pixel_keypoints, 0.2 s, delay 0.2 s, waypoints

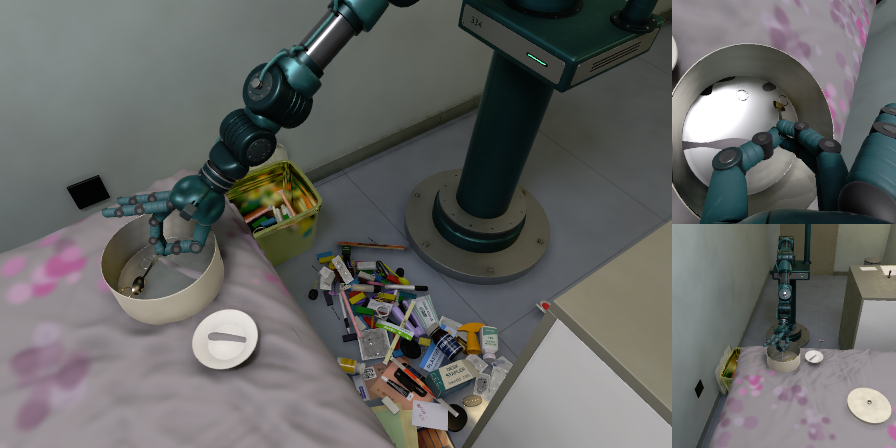R -305 38 892, -64 73 21, -76 -60 -24, 0, tips 0 -9 139, 35 103 129, 12 -1 142, -12 1 141, -35 103 129. Camera 1346, 0 -64 -77

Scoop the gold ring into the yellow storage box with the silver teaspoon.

R365457501330538500321528500t500506497i500502498m500488492r500498499l500502498
